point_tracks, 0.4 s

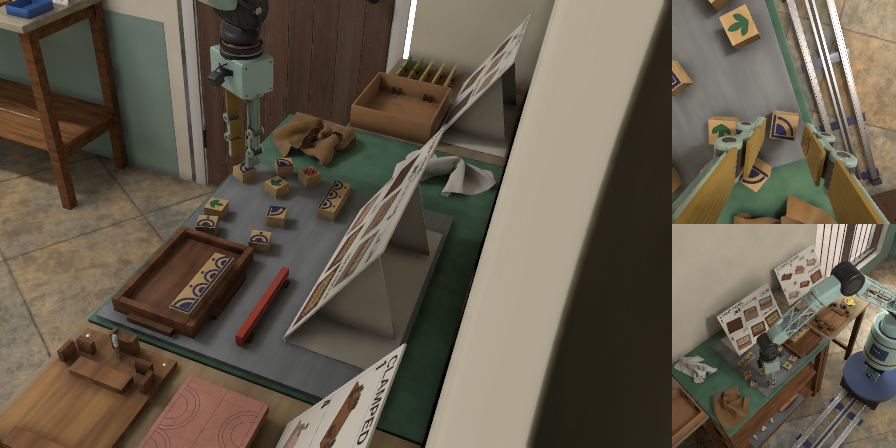R -214 -170 1393, -7 78 62, -68 -49 55, 52. Base. Camera 1645, 7 -79 -61
0: (241.8, 102.9, 1.319)
1: (252.3, 156.5, 1.374)
2: (233.9, 143.4, 1.413)
base: (0.000, 0.000, 0.000)

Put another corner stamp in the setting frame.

0: (242.1, 114.0, 1.336)
1: (252.5, 166.5, 1.390)
2: (234.3, 153.2, 1.430)
